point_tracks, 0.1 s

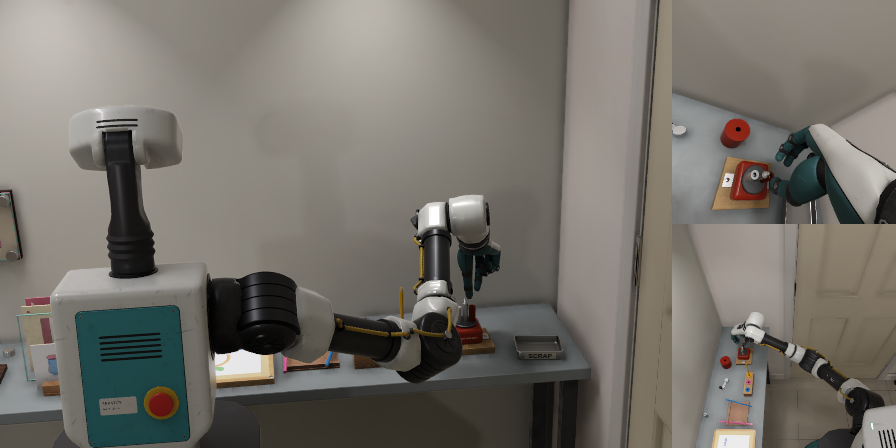R 273 129 2052, 4 93 35, 30 -35 89, 22, tips 15 28 125, 24 65 125, 6 66 125, -10 41 66, -22 39 59. Base. Camera 992, -4 -93 -36
0: (470.6, 231.5, 2.009)
1: (468.3, 291.0, 2.033)
2: (472.1, 282.6, 2.070)
3: (0.015, 0.028, 0.125)
4: (0.024, 0.065, 0.125)
5: (0.006, 0.066, 0.125)
6: (-0.010, 0.041, 0.066)
7: (-0.022, 0.039, 0.059)
base: (0.000, 0.000, 0.000)

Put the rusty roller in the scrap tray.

0: (472.1, 239.6, 2.012)
1: (469.8, 298.9, 2.036)
2: (472.8, 290.3, 2.074)
3: (0.015, 0.028, 0.124)
4: (0.024, 0.065, 0.126)
6: (-0.010, 0.040, 0.066)
7: (-0.021, 0.039, 0.060)
